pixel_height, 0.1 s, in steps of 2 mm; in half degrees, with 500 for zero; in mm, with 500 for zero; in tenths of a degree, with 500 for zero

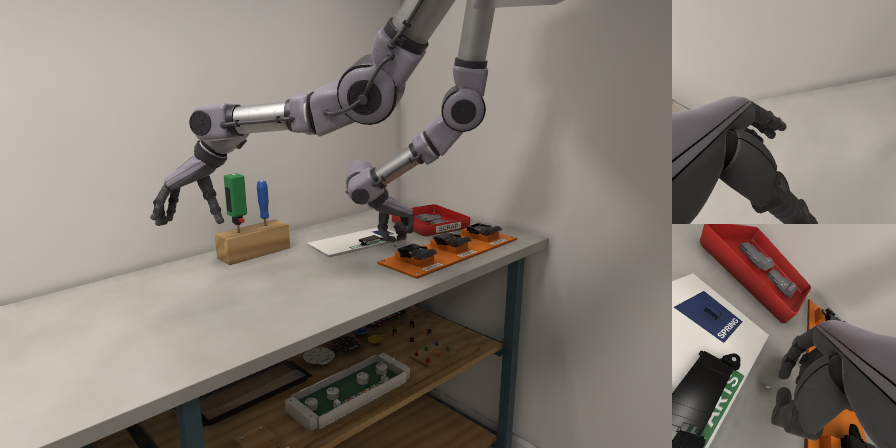R 152 482 1405, 7 99 -8, 88 -2 47, 2, tips 15 35 108, 22 59 110, 5 43 74, -11 40 66, -27 38 60. L -309 302 1079, 0 100 0, 98 0 -19, 96, tips 15 12 123, 26 -105 124, 5 -106 125, -16 -106 122, -40 -102 103. Base. Camera 1298, -1 29 96, 100 3 0

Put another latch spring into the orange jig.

R396243405500497500501t500500500i500501501m500500500r500500499l500500500 L191217498 B500500500
